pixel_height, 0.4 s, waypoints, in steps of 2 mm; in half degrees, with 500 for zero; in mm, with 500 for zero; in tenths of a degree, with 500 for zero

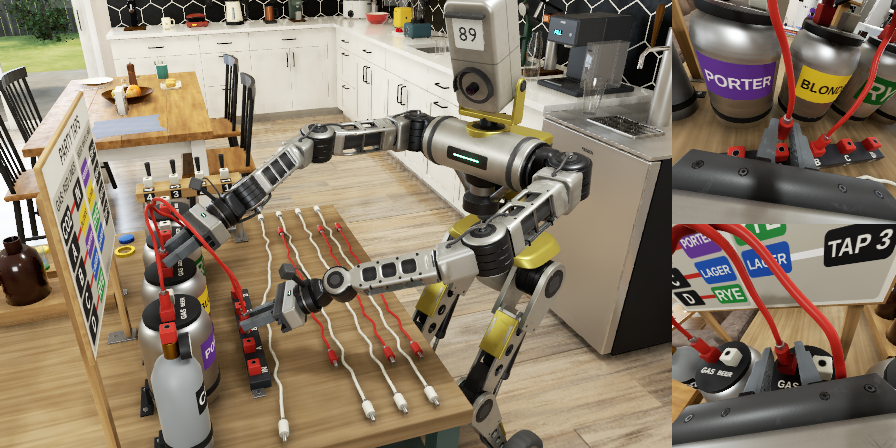R -347 534 930, -74 41 -53, -58 0 81, 30. L -193 671 900, -92 40 -1, -1 0 100, 16. Base. Camera 1535, -1 45 89, 100 2 0

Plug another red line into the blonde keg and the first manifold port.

R166256500 L248321429500500502484 B500500500
